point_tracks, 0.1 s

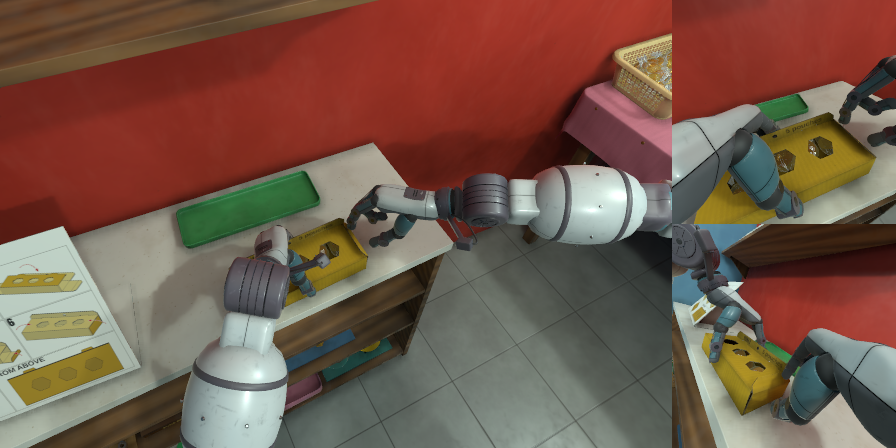R 60 15 880, -54 52 66, -78 -60 -16, 24, tips 22 26 154, 22 86 154, 9 54 93. L -78 85 854, 31 40 86, 43 75 -50, 104, tips 19 3 153, 28 -129 154, 5 -113 155. Base. Camera 782, -1 -59 -81
0: (399.6, 198.8, 0.801)
1: (371.3, 236.4, 0.884)
2: (355.3, 223.9, 0.877)
3: (0.022, 0.026, 0.154)
4: (0.022, 0.086, 0.154)
5: (0.009, 0.054, 0.093)
10: (271.4, 243.2, 0.750)
11: (309.3, 288.8, 0.822)
12: (285.9, 241.0, 0.885)
13: (0.019, 0.003, 0.153)
14: (0.028, -0.129, 0.154)
15: (0.005, -0.113, 0.155)
base: (0.000, 0.000, 0.000)

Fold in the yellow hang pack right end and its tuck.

0: (395.6, 203.0, 0.805)
1: (369.0, 241.0, 0.888)
2: (351.5, 227.7, 0.881)
4: (0.021, 0.095, 0.155)
10: (273.5, 243.5, 0.755)
11: (309.4, 285.9, 0.830)
12: (289.0, 244.3, 0.885)
13: (0.025, -0.025, 0.154)
14: (0.028, -0.122, 0.155)
15: (0.006, -0.107, 0.155)
